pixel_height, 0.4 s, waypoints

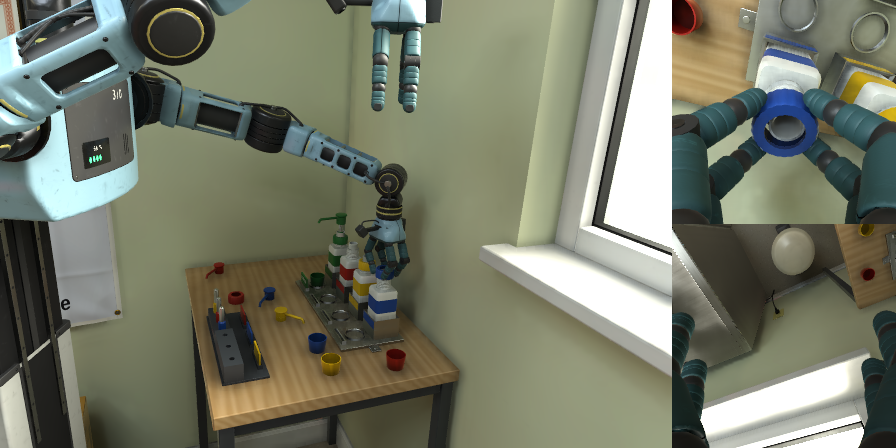R 75 40 670, 0 100 0, 7 0 100, 112, tips 19 -66 131, 19 66 131, -19 66 131, -19 -66 131. L 134 468 1102, 0 100 1, -57 0 82, 21, tips 19 19 130, 19 -18 130, -19 -19 130, -19 20 130. Base. Camera 642, 1 31 95, 100 -4 0

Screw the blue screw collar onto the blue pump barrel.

R391096601500500500500 L384272166500500500485t500490497i501516493m501517494r501482493 B500500500
